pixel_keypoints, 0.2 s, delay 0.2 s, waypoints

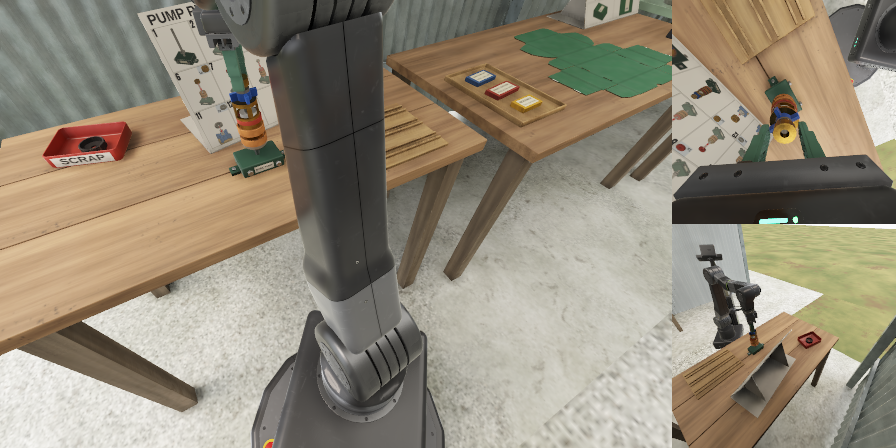R -181 -275 577, 0 63 77, 8 77 -63, 40. Base. Head 11 51. Camera 1303, 0 -63 -78

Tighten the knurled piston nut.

R384168498392275484414287513 B499500500
